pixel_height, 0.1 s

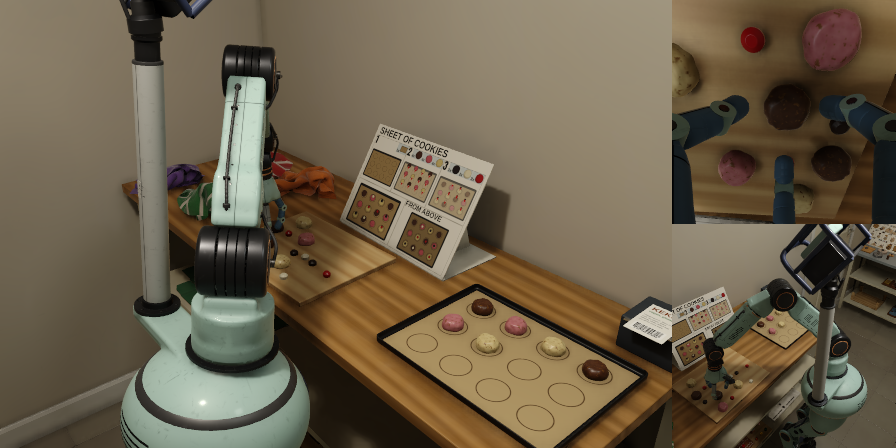R -203 735 1462, 0 100 -1, -24 1 97, 64, tips 0 -40 146, 34 20 147, -35 20 147. Base. Camera 797, -1 44 90, 100 2 0

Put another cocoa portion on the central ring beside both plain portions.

R264229062501500500499t500500500i500500500m499500500 B500500500
